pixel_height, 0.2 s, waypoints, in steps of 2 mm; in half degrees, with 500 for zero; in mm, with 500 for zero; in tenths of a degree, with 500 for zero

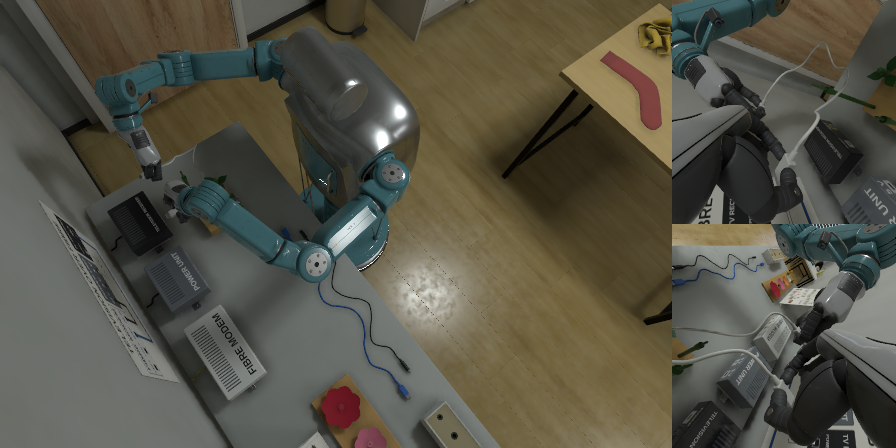R -417 1064 557, -23 95 -22, 60 -4 -80, 3, tips 19 34 107, 19 59 109, 6 46 62. L -340 1072 456, -36 91 -23, 60 4 -80, 5, tips 17 -32 107, 18 -60 109, 6 -46 62. Base. Camera 2182, 5 93 38, 100 -6 0

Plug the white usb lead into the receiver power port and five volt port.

R147176548500498500497t501512494i502488493m500500500 L174215544502500498495t500489494i502512493m500500499 B500500500
